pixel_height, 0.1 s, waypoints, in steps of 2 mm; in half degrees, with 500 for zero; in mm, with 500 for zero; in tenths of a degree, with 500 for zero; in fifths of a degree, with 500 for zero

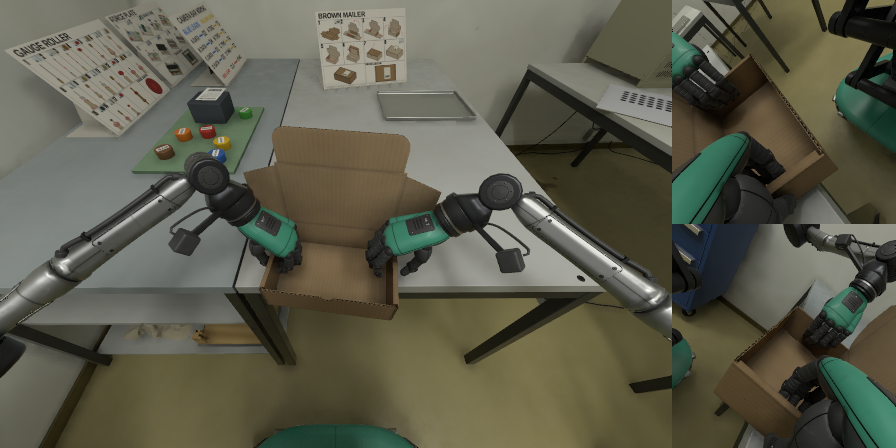R 109 416 247, -10 99 -1, -99 -10 -3, 34, tips 15 22 124, 21 71 125, 4 72 125, -13 72 122, -27 74 109. L -122 427 260, -19 98 3, -97 -19 17, 4, tips 14 -39 122, 17 -58 123, 4 -58 122, -12 -58 120, -28 -61 109. Base. Head 0 34. Camera 1187, 0 75 66, 100 0 0

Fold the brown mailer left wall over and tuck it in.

R391270384500500500491t500503500i500495500m500496500r500495500l500496500 L273266379499500501496t506468482i503518493m501505498r500501500l500500500 B500500500 E497504
